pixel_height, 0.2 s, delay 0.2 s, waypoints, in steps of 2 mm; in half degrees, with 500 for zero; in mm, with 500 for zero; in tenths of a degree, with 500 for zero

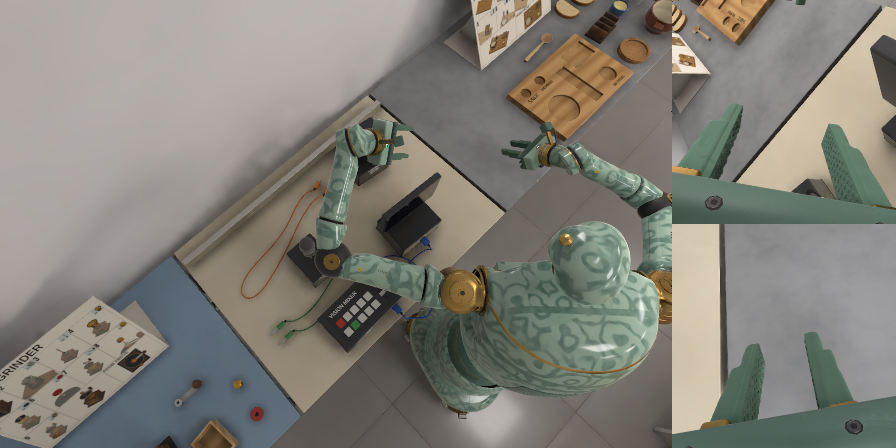R 508 1158 662, -52 65 55, 73 -1 69, 33. L 154 991 591, 72 60 35, -15 63 -76, 64. Base. Camera 2129, -4 94 34, 100 4 0

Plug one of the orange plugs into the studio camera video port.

R509147485500500502500 L373142553482472491500 B500500500
